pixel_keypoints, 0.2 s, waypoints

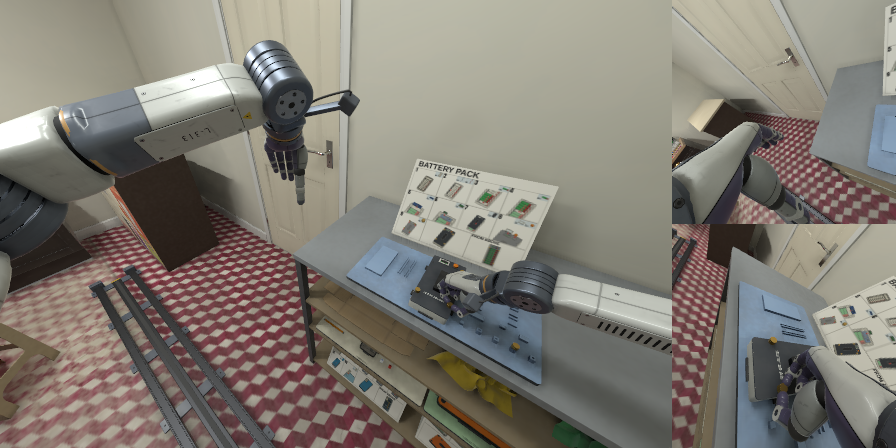R 300 216 590, 0 82 58, -32 -55 77, 2, tips 17 34 106, 19 57 108, 7 45 63, -10 43 56, -22 42 51. L -83 -83 489, 0 81 58, 23 57 -79, 96, tips 15 12 123, 21 -106 124, 4 -106 125, -13 -107 122, -28 -104 102. Base. Camera 559, 0 -81 -58

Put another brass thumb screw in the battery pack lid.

R627574497613624504611617495t500504497i501494497m500500500r500500500l500500500 L455355501 B500500500
